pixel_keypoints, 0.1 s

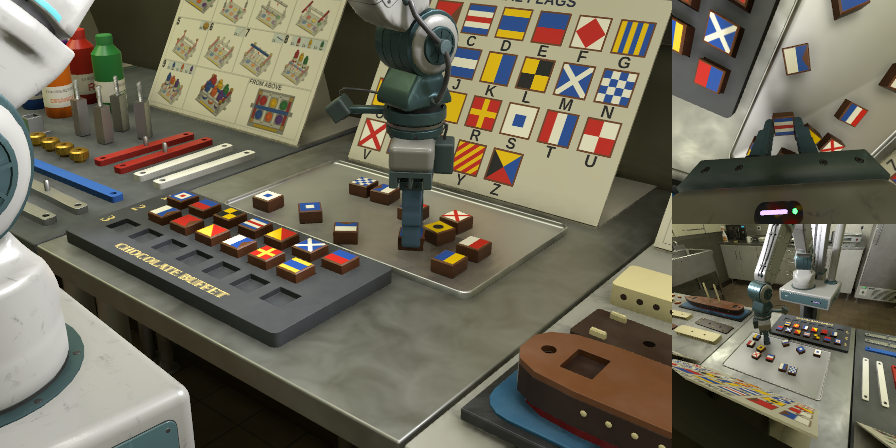R 90 7 946, 2 91 41, 16 -41 90, 29. Camera 423, -2 -91 -41

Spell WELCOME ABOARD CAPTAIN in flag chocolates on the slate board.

R574332489571484504572475477
